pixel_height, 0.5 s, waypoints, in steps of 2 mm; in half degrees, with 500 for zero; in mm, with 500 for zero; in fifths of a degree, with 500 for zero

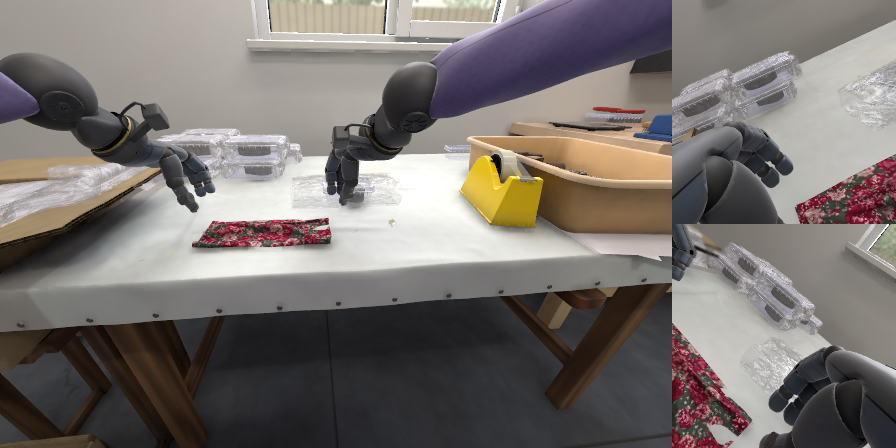R 8 156 419, -18 98 13, -34 -18 92, 18, tips 17 23 106, 26 57 107, 7 57 107. L -241 156 405, 31 95 9, 14 5 -99, 49, tips 17 -8 106, 26 -73 106, 7 -73 106. Head -6 27. Camera 988, 0 47 89, 100 0 0

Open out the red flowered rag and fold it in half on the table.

R345189420494492501501t500500500i500500500m500500500 L192193420496502493501t500500500i500501500m500499500
